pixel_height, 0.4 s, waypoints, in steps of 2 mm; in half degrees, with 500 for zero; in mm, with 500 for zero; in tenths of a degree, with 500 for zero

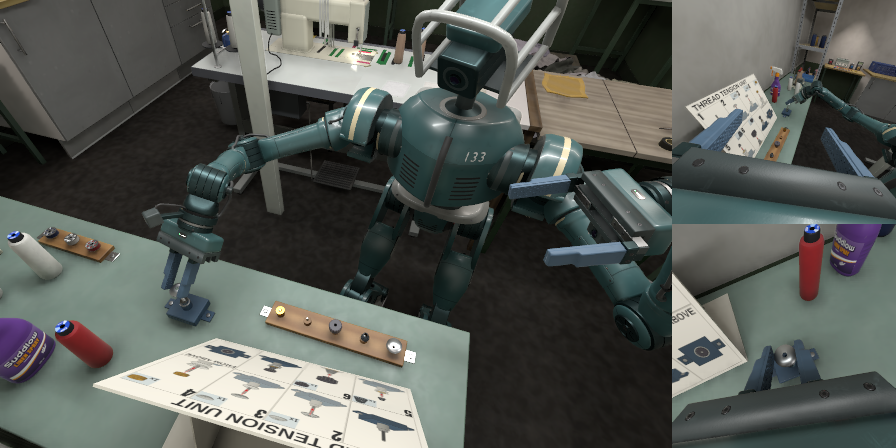R -293 570 349, -33 72 -62, -88 1 48, 29. L 259 309 292, -98 20 1, 2 7 100, 110. Base. Camera 1509, 2 74 67, 100 -2 0

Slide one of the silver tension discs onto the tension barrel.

R176287467500500500498 B500500500
